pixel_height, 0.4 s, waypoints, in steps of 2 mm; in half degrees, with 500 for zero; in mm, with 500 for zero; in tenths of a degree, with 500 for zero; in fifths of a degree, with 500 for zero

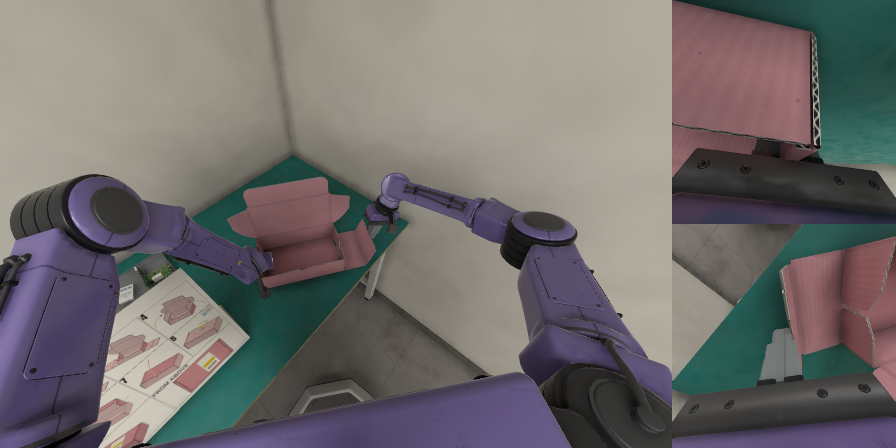R 119 670 487, -23 97 -6, -94 -24 -25, 0. L -246 710 398, -13 85 50, -97 0 -26, 13. Base. Head -9 52. Camera 1535, 0 78 62, 100 0 0

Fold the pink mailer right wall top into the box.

R366238418491500537500 L261263410501500500487 B500500500
